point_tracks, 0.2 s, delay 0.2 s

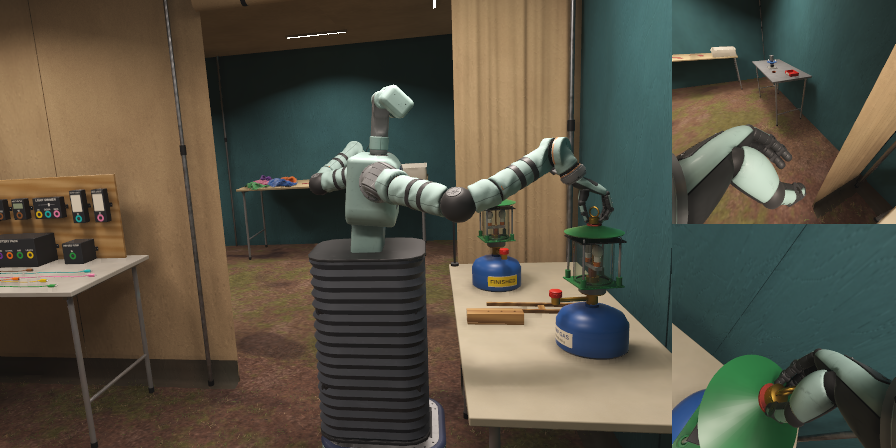R 676 -16 1358, 6 98 18, 96 -1 -30, 19, tips 12 24 105, 19 56 105, 3 54 106. L 230 -214 2426, 65 74 -17, -25 0 -97, 30, tips 13 -18 104, 18 -61 105, 3 -60 105. Base. Camera 638, -7 -98 -18
0: (594.1, 171.2, 1.336)
1: (584.8, 217.1, 1.364)
2: (601.0, 216.9, 1.352)
3: (0.012, 0.024, 0.105)
4: (0.019, 0.056, 0.105)
5: (0.003, 0.054, 0.106)
10: (367.3, 158.8, 2.446)
11: (383.4, 176.8, 2.402)
12: (385.1, 177.7, 2.450)
13: (0.013, -0.018, 0.104)
14: (0.018, -0.061, 0.105)
15: (0.003, -0.060, 0.105)
base: (0.000, 0.000, 0.000)

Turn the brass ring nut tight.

0: (594.4, 171.0, 1.336)
1: (588.3, 216.5, 1.366)
2: (597.9, 217.1, 1.350)
3: (0.014, 0.038, 0.101)
4: (0.018, 0.047, 0.103)
5: (0.003, 0.049, 0.104)
10: (367.3, 158.8, 2.446)
11: (383.4, 176.8, 2.401)
12: (385.1, 177.7, 2.450)
14: (0.018, -0.060, 0.105)
15: (0.003, -0.061, 0.105)
